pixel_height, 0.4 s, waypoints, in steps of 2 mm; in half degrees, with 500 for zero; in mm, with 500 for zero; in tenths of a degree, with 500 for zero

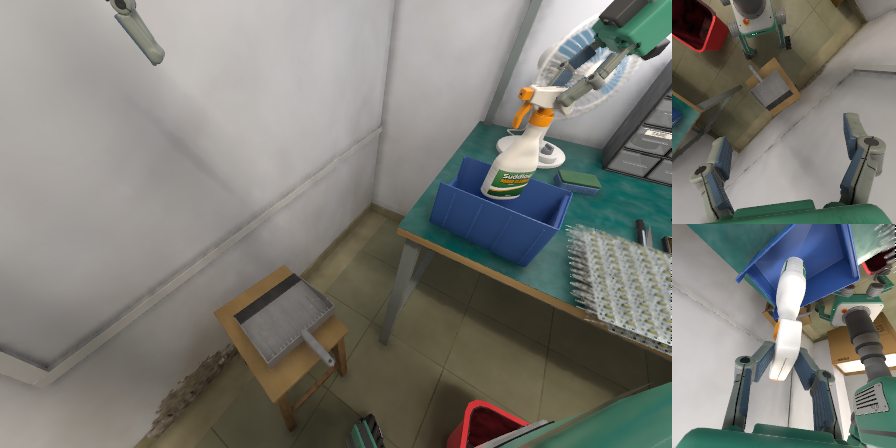R 378 157 476, -50 86 -2, 5 1 -100, 25. L -241 69 278, 0 100 0, -94 0 -33, 116. Base. Camera 1225, 0 70 72, 100 0 0

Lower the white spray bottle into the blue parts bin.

R535137495499500500475 L077068578 B500500500
